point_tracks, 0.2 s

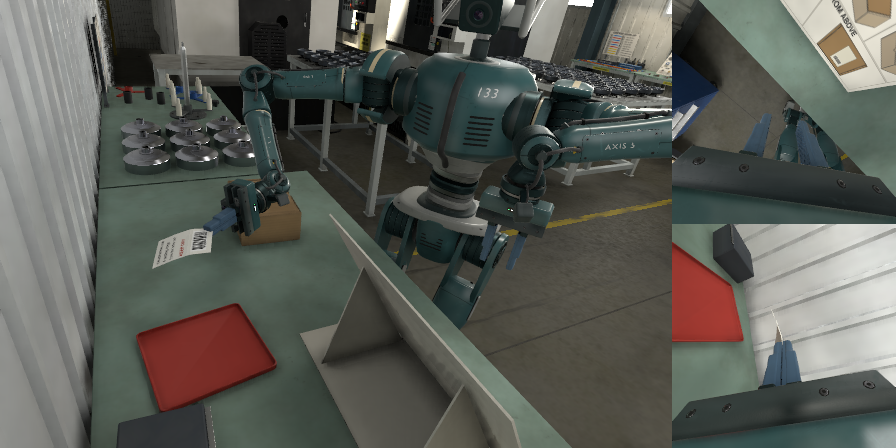R -245 9 833, -48 46 -75, -4 -86 -51, 0. L 294 61 768, -10 87 49, -84 -33 42, 36. Base. Camera 1454, 9 -87 -49
0: (249.0, 201.6, 0.923)
1: (211.5, 231.7, 0.838)
2: (209.5, 223.1, 0.828)
10: (517.3, 197.2, 0.709)
11: (481.8, 250.9, 0.780)
12: (512.8, 262.1, 0.756)
base: (0.000, 0.000, 0.000)

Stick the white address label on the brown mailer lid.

0: (249.0, 201.4, 0.923)
1: (211.6, 231.4, 0.839)
2: (209.6, 222.7, 0.829)
10: (517.3, 196.7, 0.710)
11: (481.8, 250.5, 0.780)
12: (512.8, 261.7, 0.757)
base: (-0.015, -0.027, -0.111)
